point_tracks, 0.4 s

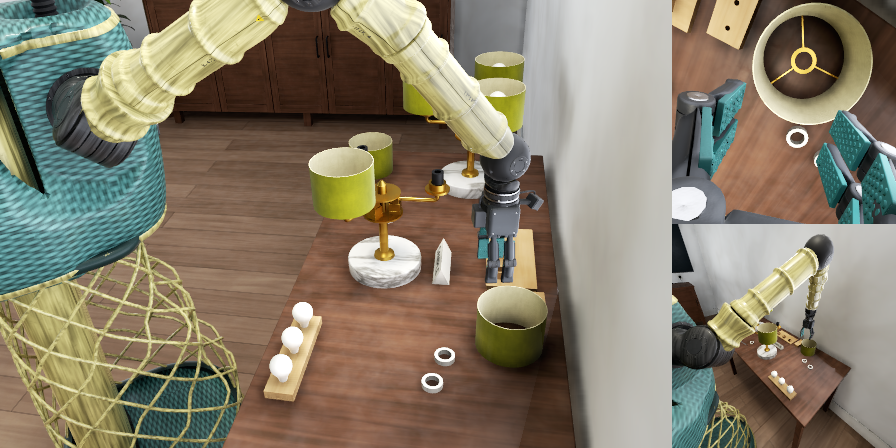R 310 77 1225, 6 84 53, 0 54 -84, 70. Base. Camera 937, -7 -84 -53
0: (498.8, 209.7, 1.161)
1: (489.0, 248.9, 1.263)
2: (498.8, 276.2, 1.187)
base: (0.000, 0.000, 0.000)

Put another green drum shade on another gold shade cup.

0: (516.8, 229.5, 1.161)
1: (507.2, 267.3, 1.263)
2: (516.8, 295.7, 1.187)
